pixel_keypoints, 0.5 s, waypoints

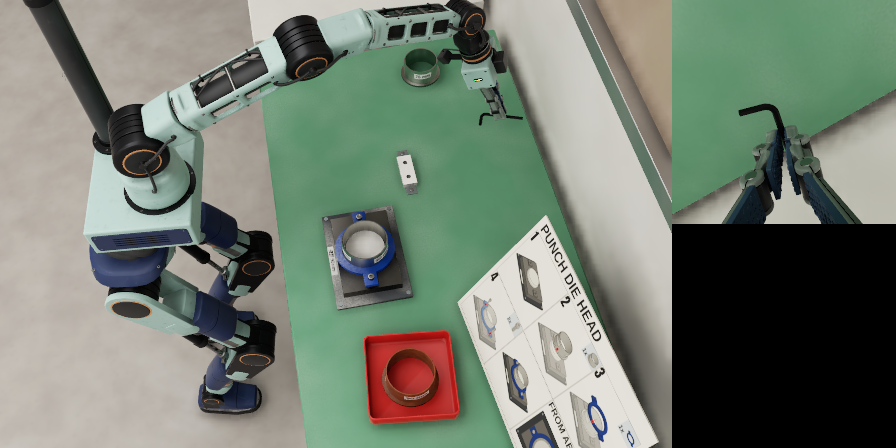R 366 -256 1737, 41 54 74, 21 -84 50, 6. Base. Camera 1446, -8 -53 -85

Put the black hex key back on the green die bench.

R645297524658353524659344522 B500500500
